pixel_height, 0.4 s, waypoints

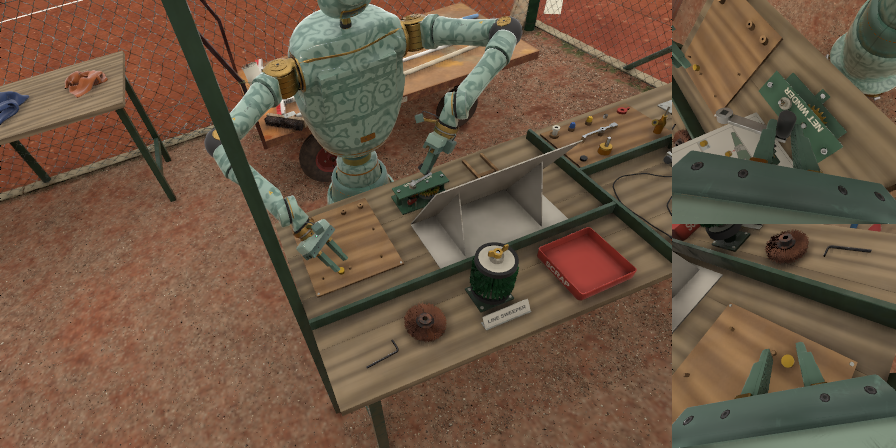R -134 978 746, 58 74 -34, -51 0 -86, 34. L 150 905 1023, -43 88 -21, 52 43 74, 21. Base. Camera 1025, -11 73 67, 99 15 0

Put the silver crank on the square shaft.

L417160128519472538479 B500500500
